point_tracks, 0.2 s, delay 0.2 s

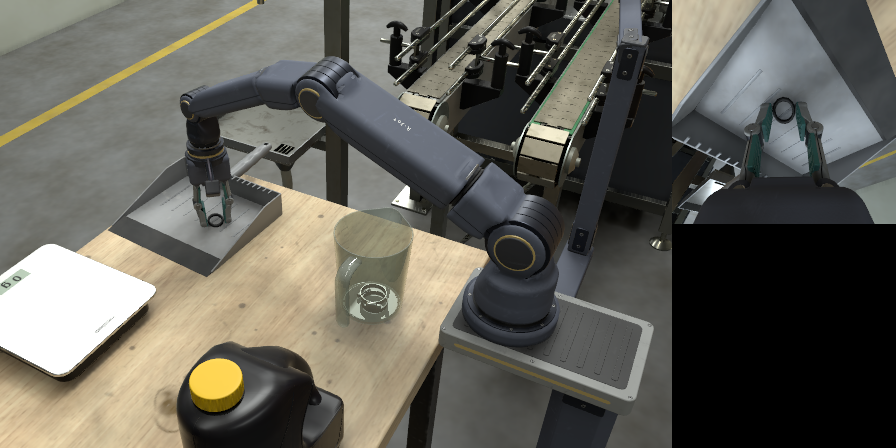R -224 -17 1281, 0 80 61, -96 17 -22, 31. Camera 782, 0 -80 -60
0: (206.4, 158.8, 1.208)
1: (227.7, 211.7, 1.286)
2: (200.1, 216.4, 1.275)

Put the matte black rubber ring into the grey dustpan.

0: (206.3, 158.7, 1.208)
1: (233.9, 210.6, 1.289)
2: (193.7, 217.4, 1.273)
